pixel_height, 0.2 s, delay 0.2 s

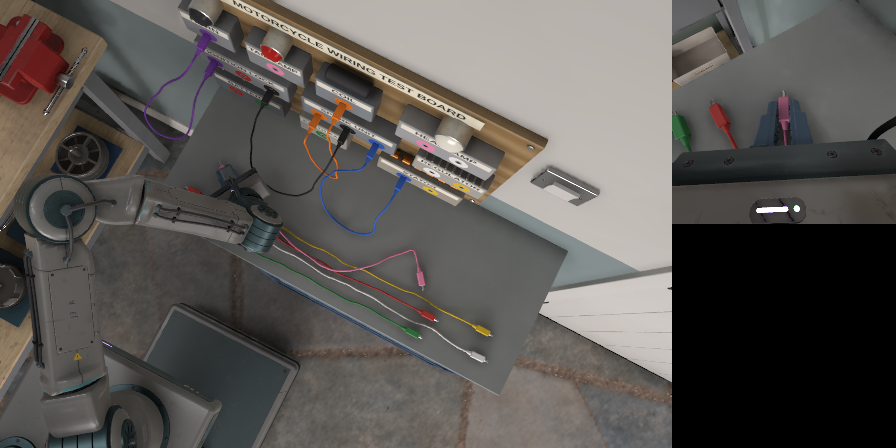R -224 1318 313, -40 68 62, 83 -2 55, 11. Base. Camera 1335, 0 99 16, 100 0 0

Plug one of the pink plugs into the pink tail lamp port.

R214177074500503501489 B500500500
